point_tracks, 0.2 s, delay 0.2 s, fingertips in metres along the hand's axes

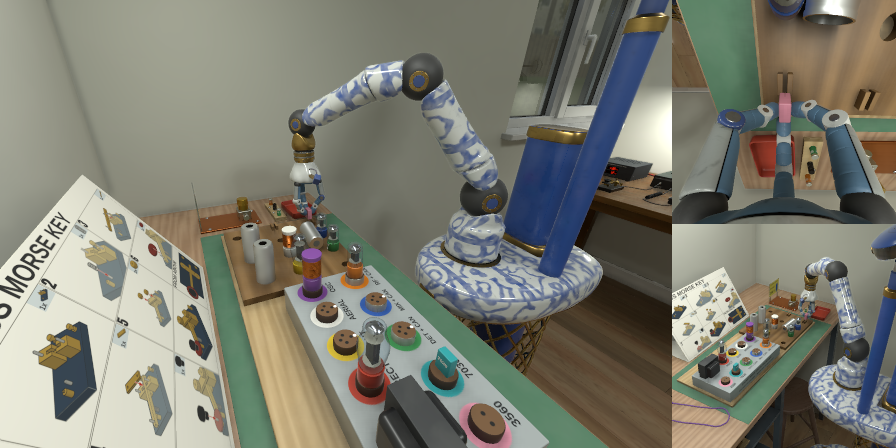R -87 -45 930, 2 92 40, -100 -1 7, 9, tips 0 -13 146, 13 8 147, -8 4 146. Base. Camera 434, 1 -90 -44
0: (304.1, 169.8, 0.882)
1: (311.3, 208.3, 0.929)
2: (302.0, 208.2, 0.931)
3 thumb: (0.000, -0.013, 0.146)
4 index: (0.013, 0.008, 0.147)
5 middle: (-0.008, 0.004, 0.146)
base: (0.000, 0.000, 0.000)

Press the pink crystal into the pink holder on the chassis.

0: (304.1, 169.2, 0.881)
1: (309.8, 207.7, 0.928)
2: (303.4, 207.7, 0.930)
3 thumb: (0.000, -0.006, 0.143)
4 index: (0.004, 0.000, 0.142)
5 middle: (-0.002, 0.000, 0.142)
